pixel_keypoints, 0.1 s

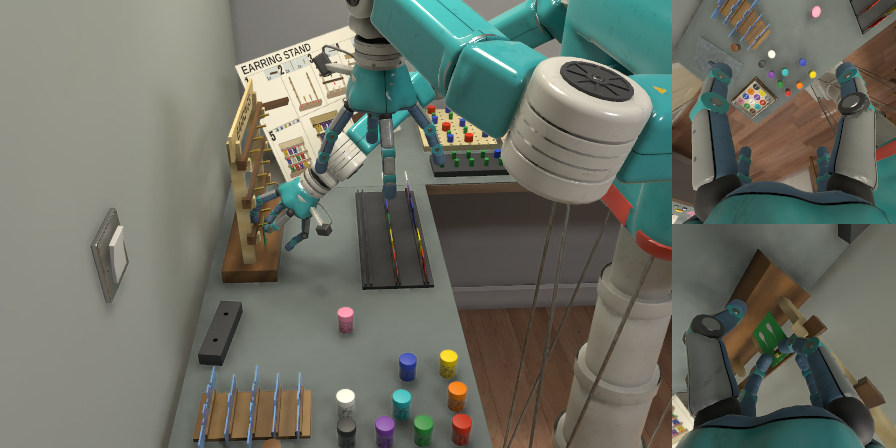R -134 7 1329, -68 61 41, -73 -62 -29, 73, tips 0 -58 123, 1 0 119, 0 29 123, -30 0 123. L 55 -78 835, 3 84 54, -9 -53 84, 126, tips 0 73 123, 73 0 123, 0 -73 123, -73 0 123. Base. Camera 812, -3 -84 -54

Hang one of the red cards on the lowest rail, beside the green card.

R473452498445526499414482498t500500500i500500501m500499500r500500500 L543265500
